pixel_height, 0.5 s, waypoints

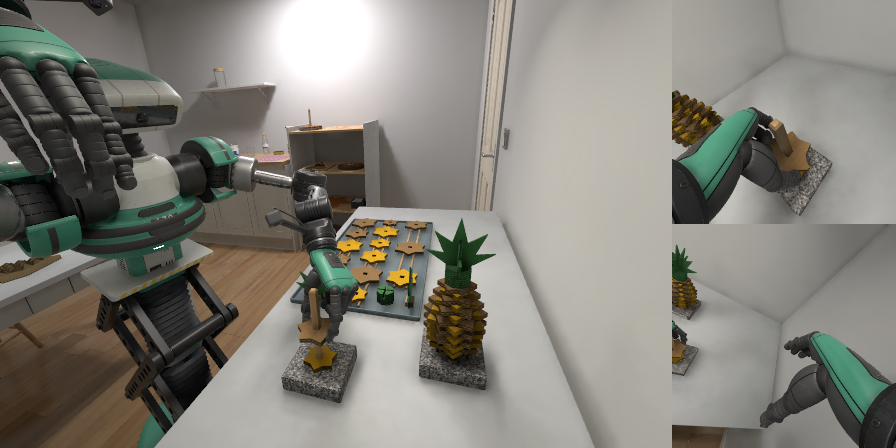R -224 39 275, 0 100 0, 83 0 -56, 96, tips 15 -12 123, 21 106 124, 4 106 125, -13 107 122, -28 104 102. L -56 362 454, -30 91 -28, -67 1 75, 35, tips 15 -12 124, 15 -79 126, 6 -45 63, -10 -43 56, -22 -42 50. Base. Camera 468, -2 35 94, 100 7 0

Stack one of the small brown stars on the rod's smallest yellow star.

R087172429t500500500 L320349054500500500485t500497500i500503500r500500500l500500500 B500500500
